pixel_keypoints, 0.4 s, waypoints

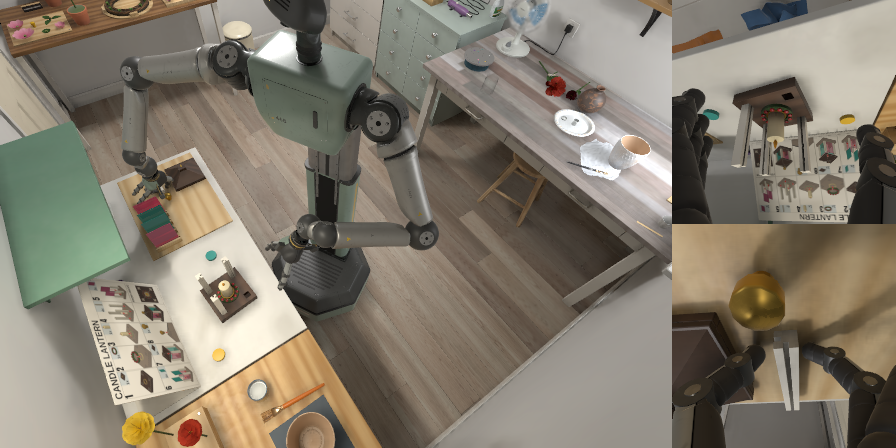R -759 -154 1582, -21 26 94, -82 47 -32, 32, tips 0 -26 145, 23 102 129, 0 24 146, -23 102 130. L -199 144 1246, -51 58 63, 24 80 -54, 126, tips 0 76 145, 23 -74 147, 0 -74 147, -23 -74 147. Base. Camera 2105, 3 -53 -84

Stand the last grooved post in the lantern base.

R318430500330443499321449501t500508500i500500500m500494500r500500500 L456533500i500500500m500500500r500500500 B500500500
